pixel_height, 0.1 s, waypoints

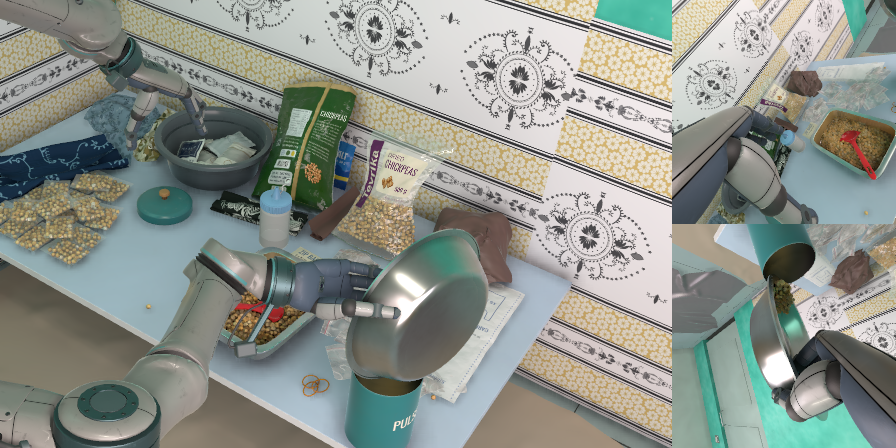R 139 767 842, 90 -20 -39, 43 58 69, 0, tips 14 41 121, 17 53 120, 4 52 123, -13 52 119, -28 63 107. L -195 751 1198, 0 100 0, -87 0 -50, 93, tips 15 10 122, 21 -103 119, 4 -105 123, -13 -106 119, -28 -102 98. Camera 1095, 5 60 80, 100 -9 0

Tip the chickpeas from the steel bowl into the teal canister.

R399302337492500509501t503536477i503484493m502479487r501496498l500500500 L167134344
